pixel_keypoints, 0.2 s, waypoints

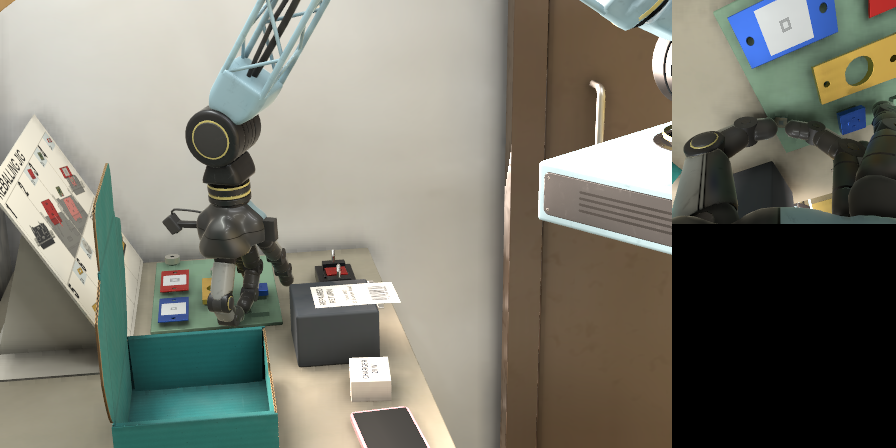R -138 129 1625, 5 92 38, 29 -38 88, 9, tips 0 -20 158, 30 115 164, 0 12 160, -30 115 164. Camera 642, -3 -95 -31

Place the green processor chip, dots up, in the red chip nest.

R398517499402636501408625498t500501500i500499500m500499500r500500500
